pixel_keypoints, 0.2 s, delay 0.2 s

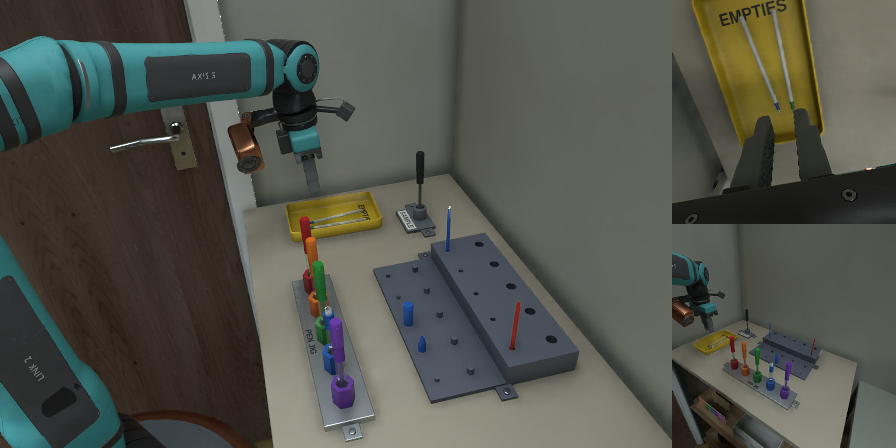R -43 -78 1007, 16 81 57, 19 54 -82, 18. Camera 597, -8 -83 -56

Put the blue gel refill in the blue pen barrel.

R492297424504388428500403426
